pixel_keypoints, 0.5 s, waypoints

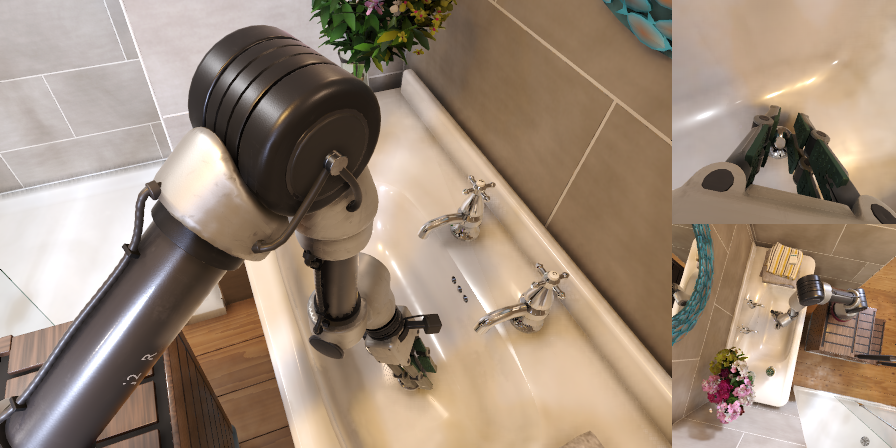R 146 263 814, 46 70 54, -38 71 -60, 21. Camera 1522, 1 -65 -76

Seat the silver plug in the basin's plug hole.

R552656492581706486577723501
